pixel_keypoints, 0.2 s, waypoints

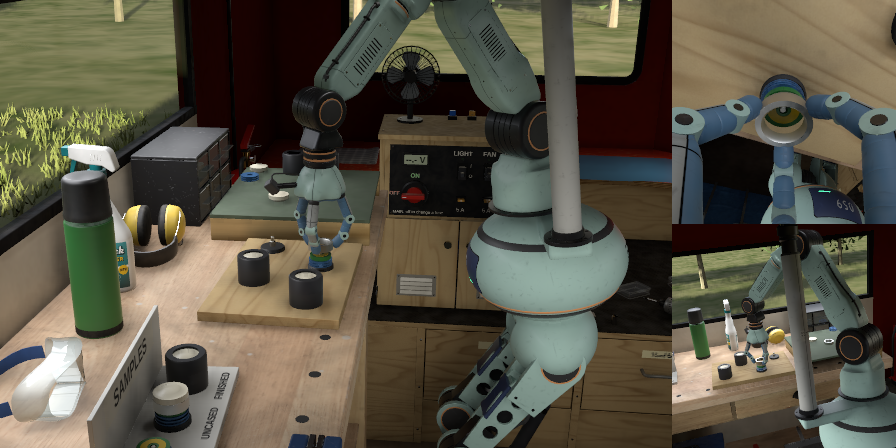R -29 33 1529, 0 94 33, 26 -32 91, 40, tips 0 -28 146, 24 14 146, -25 14 146. Base. Camera 609, 0 -94 -33

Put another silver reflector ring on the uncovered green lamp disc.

R483442502480540507487527498t500508497i490494496m511494496 B500500500
